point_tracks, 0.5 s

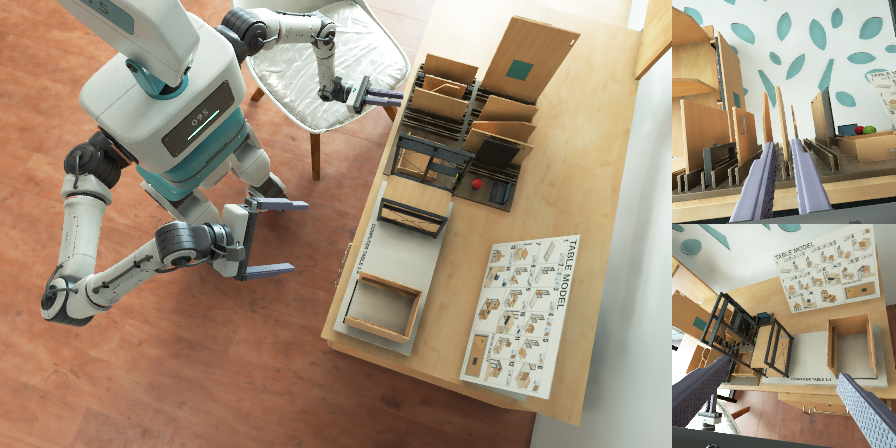R -88 27 1024, 72 -2 70, -23 93 27, 128. L 208 -414 1646, 92 21 -34, -32 90 -30, 19. Base. Camera 1482, -1 -31 -95
0: (243.8, 238.8, 0.940)
1: (300.4, 202.5, 1.004)
2: (285.3, 268.7, 1.044)
10: (363.7, 94.4, 1.687)
11: (395.8, 103.4, 1.640)
12: (399.1, 93.9, 1.652)
base: (0.000, 0.000, 0.000)

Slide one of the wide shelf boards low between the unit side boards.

10: (369.7, 95.3, 1.681)
11: (402.0, 104.3, 1.634)
12: (405.2, 94.6, 1.645)
